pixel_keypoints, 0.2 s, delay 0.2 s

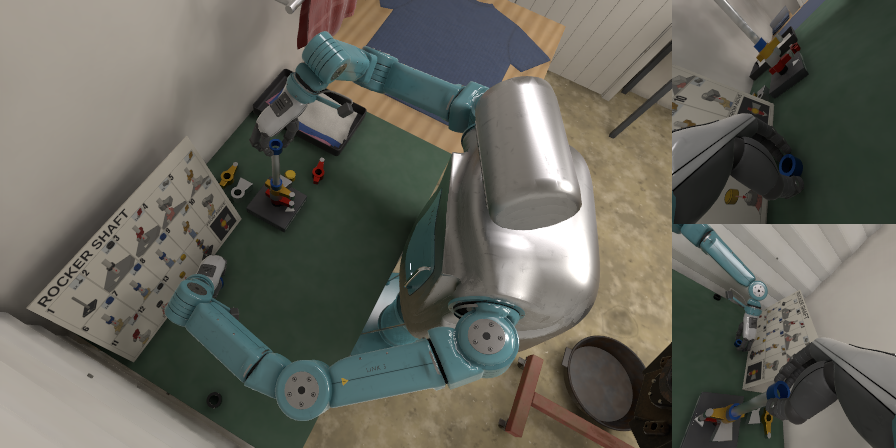R -129 -165 880, -16 41 90, -84 42 -34, 23, tips 14 25 124, 21 62 126, 4 63 125. L -290 142 1005, -16 42 89, -8 90 -44, 36, tips 15 -22 125, 22 -73 126, 4 -72 126. Base. Camera 1012, 11 -43 -90

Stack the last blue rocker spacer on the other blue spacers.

R441335514445385509433392515t501512497i500491497m500497499 L376561500380593505382576494t500492500i500510500m500510500 B500500500
